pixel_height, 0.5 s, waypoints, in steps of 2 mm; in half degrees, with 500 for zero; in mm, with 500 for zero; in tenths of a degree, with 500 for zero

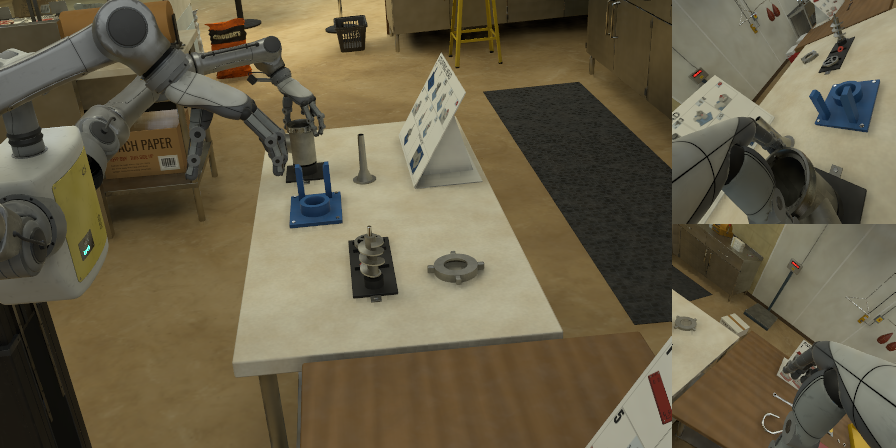R -183 404 1011, 0 100 0, 100 0 1, 104, tips 9 -10 133, 25 112 135, 7 113 135, -11 113 131. L -177 769 2167, 0 100 0, -83 0 55, 104, tips 9 10 133, 25 -108 136, 7 -112 135, -11 -44 68. Base. Camera 1794, -4 45 89, 100 10 0

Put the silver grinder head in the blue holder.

R234164695500500500500 L301127514t500500500i500496499m500499500r500500504 B500500500
